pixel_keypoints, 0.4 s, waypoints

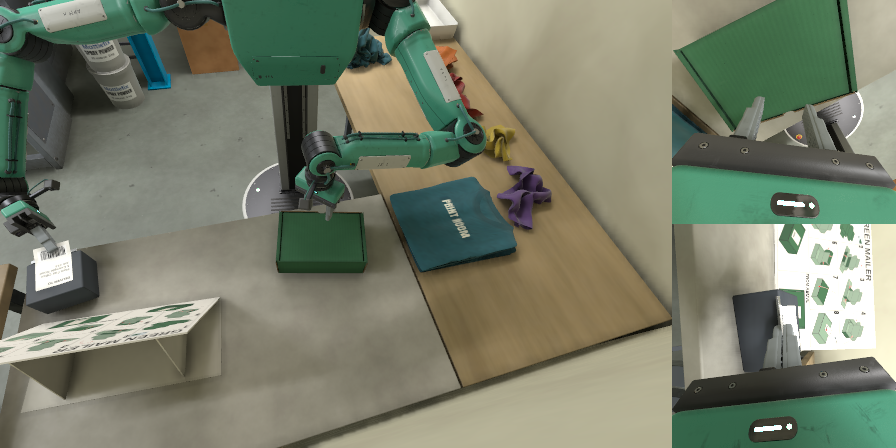R -715 60 812, 67 74 -8, 25 -32 -91, 0. L -45 -35 847, -6 54 84, -87 -44 22, 49. Base. Camera 863, 8 -51 -85

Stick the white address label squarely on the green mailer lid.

R191482502221536503217533503 L480438460466480456490483477 B500500500
